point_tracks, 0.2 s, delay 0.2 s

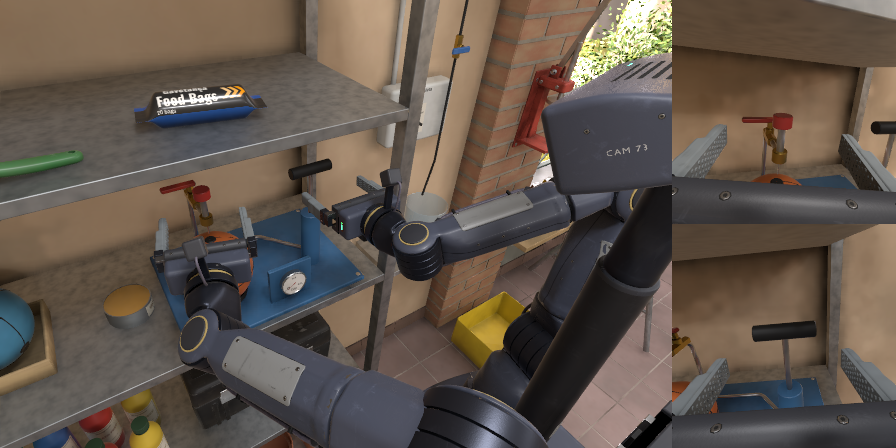R -1 -62 766, -54 -46 71, 84 -30 45, 110. L -207 -4 650, -29 -66 69, 95 -15 25, 110. Camera 1650, 4 -80 -60
0: (374.0, 218.8, 0.682)
1: (304.0, 199.5, 0.737)
2: (362.9, 180.9, 0.796)
10: (209.5, 277.9, 0.567)
11: (245.1, 214.6, 0.667)
12: (159.5, 227.1, 0.634)

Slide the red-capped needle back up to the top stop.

0: (379.0, 223.1, 0.673)
1: (307.9, 203.3, 0.729)
2: (367.2, 184.2, 0.787)
10: (209.9, 285.2, 0.557)
11: (246.1, 220.0, 0.657)
12: (159.3, 233.0, 0.624)
